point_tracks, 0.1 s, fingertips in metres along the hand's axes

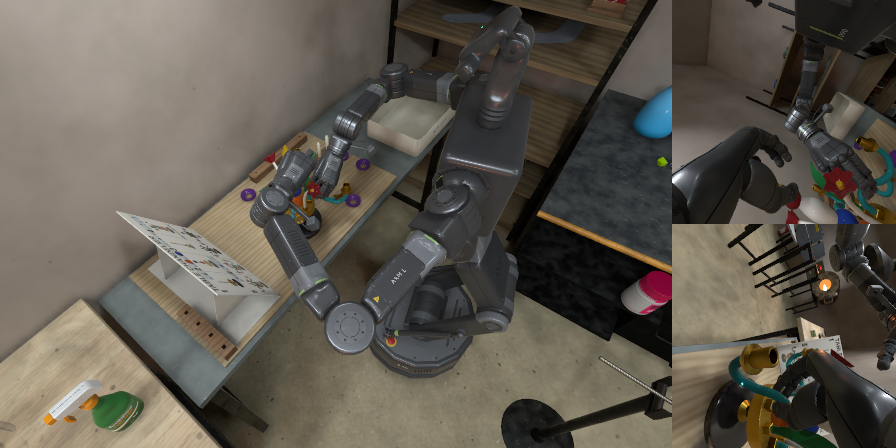R -53 -99 1137, -48 53 70, -7 78 -63, 10, tips 14 33 125, 24 57 126, 6 58 125, -11 43 56, -21 38 54. L -88 -144 964, -7 -16 98, -55 83 10, 29, tips 15 -25 125, 24 -69 126, 7 -69 125, -10 -40 66, -21 -39 60. Base. Camera 1876, -4 -59 -80
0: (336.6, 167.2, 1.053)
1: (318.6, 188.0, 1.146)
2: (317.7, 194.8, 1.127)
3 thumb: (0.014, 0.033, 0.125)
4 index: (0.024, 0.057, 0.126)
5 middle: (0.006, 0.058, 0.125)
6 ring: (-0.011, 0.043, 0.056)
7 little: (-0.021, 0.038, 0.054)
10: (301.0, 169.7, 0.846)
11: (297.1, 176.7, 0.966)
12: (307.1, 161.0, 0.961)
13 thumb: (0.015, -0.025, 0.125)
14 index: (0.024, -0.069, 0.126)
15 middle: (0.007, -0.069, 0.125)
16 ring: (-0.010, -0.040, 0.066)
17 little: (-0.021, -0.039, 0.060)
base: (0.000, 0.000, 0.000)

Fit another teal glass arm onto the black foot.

0: (338.4, 166.3, 1.049)
1: (320.2, 187.0, 1.143)
2: (319.3, 194.2, 1.123)
3 thumb: (0.014, 0.032, 0.125)
4 index: (0.024, 0.058, 0.126)
5 middle: (0.006, 0.059, 0.125)
6 ring: (-0.011, 0.043, 0.055)
7 little: (-0.021, 0.039, 0.054)
10: (301.0, 169.7, 0.846)
11: (297.2, 176.7, 0.966)
12: (307.1, 161.0, 0.961)
13 thumb: (0.015, -0.024, 0.124)
14 index: (0.025, -0.069, 0.126)
15 middle: (0.007, -0.070, 0.125)
17 little: (-0.021, -0.039, 0.059)
